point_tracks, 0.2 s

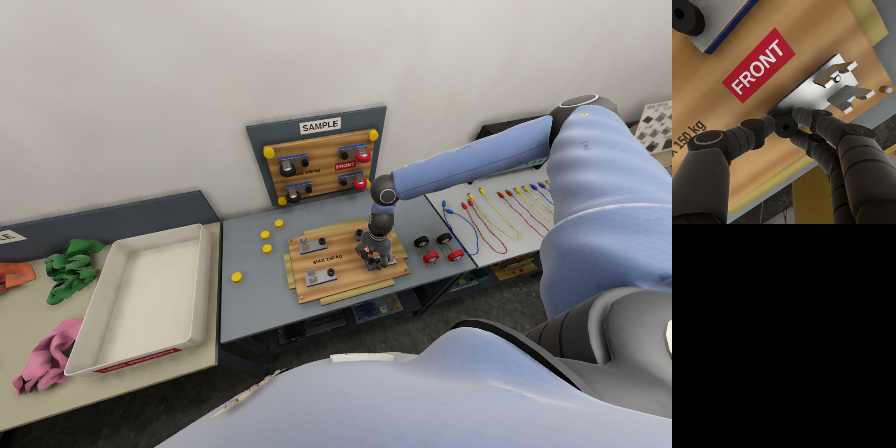R 142 144 893, 1 60 80, 88 38 -30, 17, tips 0 -21 176, 15 19 178, -15 18 178. Camera 858, 0 -61 -79
0: (374.6, 243.2, 0.797)
1: (366.4, 257.1, 0.898)
2: (374.9, 261.1, 0.887)
3: (0.000, -0.021, 0.176)
4: (0.015, 0.019, 0.178)
5: (-0.015, 0.018, 0.178)

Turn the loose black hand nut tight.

0: (375.3, 242.7, 0.797)
1: (369.2, 256.8, 0.898)
2: (372.9, 260.7, 0.888)
3: (0.000, -0.005, 0.170)
4: (0.015, 0.007, 0.174)
5: (-0.015, 0.007, 0.174)
